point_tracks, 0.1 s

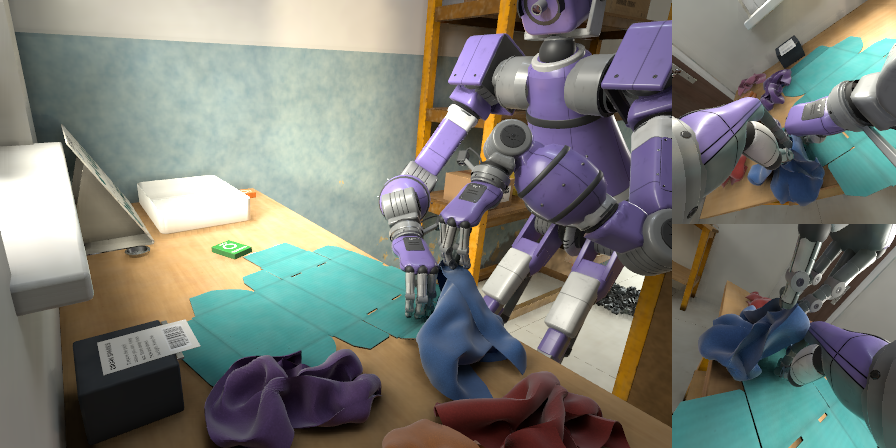R 157 157 772, 0 100 -1, 7 -1 -100, 0, tips 13 49 122, 22 47 125, 4 50 125, -13 51 122. L 208 61 757, -3 95 33, 74 -20 65, 1, tips 15 -37 124, 21 -52 126, 9 -54 128, -13 -47 121. Base. Camera 1155, 2 -94 -33
0: (421.8, 243.7, 0.774)
1: (420.7, 309.2, 0.782)
2: (423.8, 311.3, 0.762)
3: (0.013, 0.049, 0.122)
4: (0.022, 0.047, 0.125)
5: (0.004, 0.050, 0.125)
6: (-0.013, 0.051, 0.122)
10: (460.6, 191.7, 0.717)
11: (455.7, 255.9, 0.763)
12: (449.0, 259.0, 0.750)
13: (0.015, -0.037, 0.124)
14: (0.021, -0.052, 0.126)
15: (0.009, -0.054, 0.128)
16: (-0.013, -0.047, 0.121)
base: (0.000, 0.000, 0.000)

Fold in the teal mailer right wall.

0: (422.0, 255.1, 0.781)
1: (420.1, 319.1, 0.794)
2: (423.1, 321.9, 0.774)
3: (0.018, 0.068, 0.113)
4: (0.020, 0.035, 0.119)
5: (0.004, 0.042, 0.122)
10: (460.7, 188.0, 0.717)
11: (455.8, 252.4, 0.763)
12: (449.4, 255.3, 0.750)
13: (0.019, -0.066, 0.110)
14: (0.020, -0.033, 0.117)
15: (0.005, -0.039, 0.120)
16: (-0.013, -0.048, 0.122)
